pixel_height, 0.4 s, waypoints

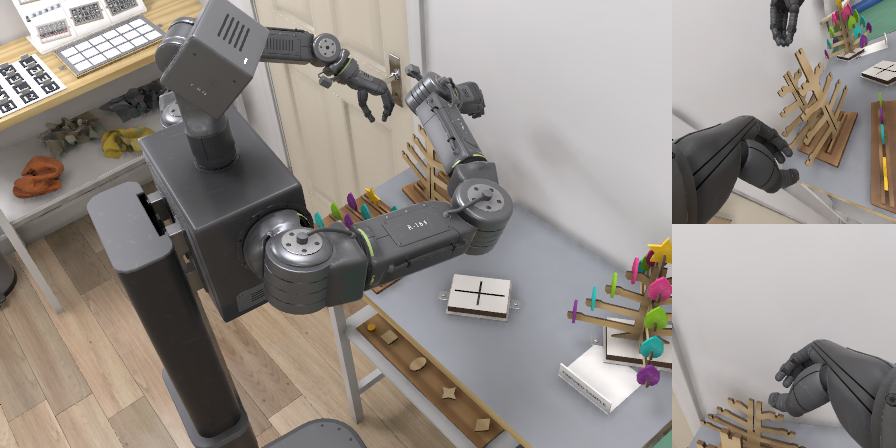R 149 853 1221, -9 83 56, 93 -13 34, 16, tips 13 25 105, 18 53 105, 3 54 105, -10 54 102, -23 55 92. L -24 957 1361, 9 98 -18, -99 11 10, 16, tips 12 -25 104, 18 -54 105, 3 -53 105, -10 -54 102, -23 -56 92. Base. Camera 1139, -9 69 72, 99 13 0

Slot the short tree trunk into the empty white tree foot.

R452122218500500499499t500500500i500499500m500500500l500500500 L377116183500500500499t500500500i500500500m500500500r500500500l500500500 B500500500
